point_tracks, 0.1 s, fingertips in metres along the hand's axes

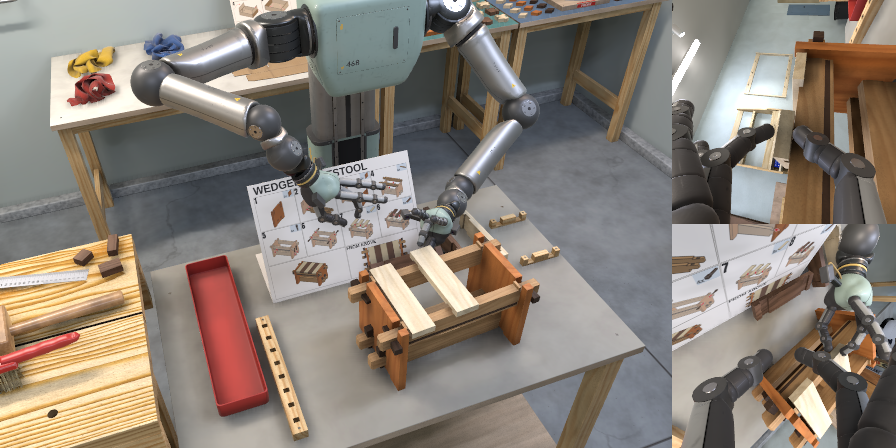R 30 -17 1427, 60 57 56, 80 -46 -39, 22, tips 0 -21 145, 23 103 129, 0 18 147, -23 102 129. L 196 55 1413, -45 46 -77, -2 85 52, 18, tips 0 19 144, 23 -90 139, 0 -17 146, -23 -86 142. Base. Camera 1995, -3 -76 -65
0: (316.2, 184.5, 1.360)
1: (340.7, 219.9, 1.436)
2: (355.1, 211.6, 1.419)
3 thumb: (0.000, -0.021, 0.145)
4 index: (0.023, 0.103, 0.129)
5 middle: (0.000, 0.018, 0.147)
6 ring: (-0.023, 0.102, 0.129)
10: (436.8, 223.0, 1.505)
11: (419.2, 253.7, 1.423)
12: (420.7, 240.0, 1.403)
13 thumb: (0.000, 0.019, 0.144)
14 index: (0.023, -0.090, 0.139)
15 middle: (0.000, -0.017, 0.146)
16 ring: (-0.023, -0.086, 0.142)
base: (0.000, 0.000, 0.000)

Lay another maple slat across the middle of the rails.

0: (316.3, 184.4, 1.360)
1: (340.7, 219.8, 1.436)
2: (355.1, 211.5, 1.419)
6 ring: (-0.023, 0.103, 0.129)
10: (434.9, 218.7, 1.508)
11: (417.3, 249.4, 1.427)
12: (418.8, 235.0, 1.406)
14 index: (0.023, -0.096, 0.135)
15 middle: (0.000, -0.018, 0.146)
16 ring: (-0.023, -0.094, 0.136)
